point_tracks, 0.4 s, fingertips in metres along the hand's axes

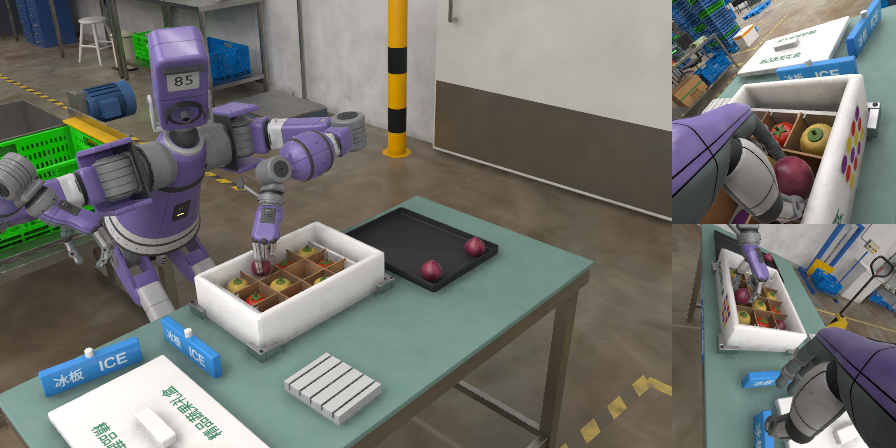R -501 68 1377, 4 89 46, 100 -8 6, 32, tips 15 23 124, 21 70 126, 4 70 126, -13 70 122. L -180 93 1619, -6 89 45, 2 -45 89, 26, tips 15 -18 124, 15 -75 125, 7 -44 63, -10 -42 56. Base. Camera 905, -4 -89 -46
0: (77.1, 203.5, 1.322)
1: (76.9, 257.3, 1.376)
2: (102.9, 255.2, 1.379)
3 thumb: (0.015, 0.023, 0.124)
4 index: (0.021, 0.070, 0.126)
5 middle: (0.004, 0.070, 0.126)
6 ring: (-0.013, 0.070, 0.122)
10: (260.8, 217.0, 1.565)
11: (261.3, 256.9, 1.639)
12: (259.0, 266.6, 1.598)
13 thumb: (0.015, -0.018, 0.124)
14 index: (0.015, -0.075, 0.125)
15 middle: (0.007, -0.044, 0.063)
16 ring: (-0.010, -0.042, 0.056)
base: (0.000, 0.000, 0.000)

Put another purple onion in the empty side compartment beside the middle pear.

0: (77.1, 203.5, 1.322)
1: (76.8, 257.3, 1.376)
2: (102.9, 255.3, 1.379)
10: (261.7, 228.8, 1.579)
11: (262.0, 269.5, 1.647)
12: (260.5, 276.1, 1.619)
13 thumb: (0.016, -0.030, 0.122)
14 index: (0.016, -0.063, 0.123)
16 ring: (-0.010, -0.041, 0.056)
